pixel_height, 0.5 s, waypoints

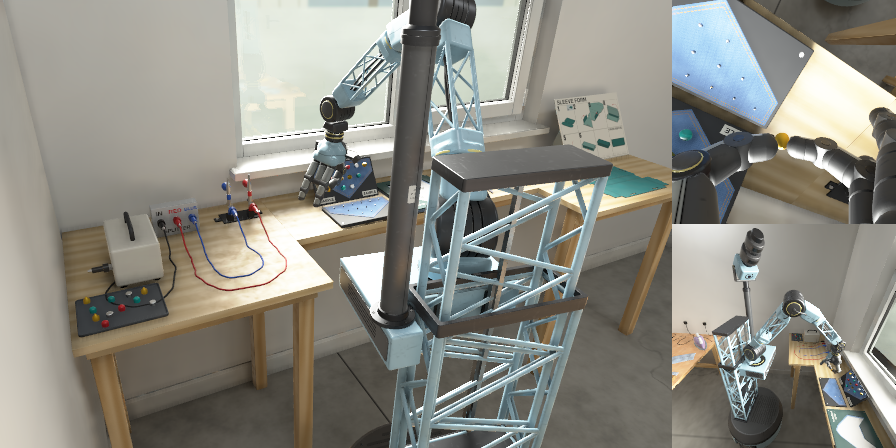R -6 668 1557, -8 100 6, -58 0 -81, 8, tips 0 -18 158, 30 98 175, 0 13 160, -30 98 175. Base. Camera 773, 1 46 89, 100 -3 0

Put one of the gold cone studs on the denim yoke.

R338187090488505496492t500505497i500500500m500493496r500500500 B500500500
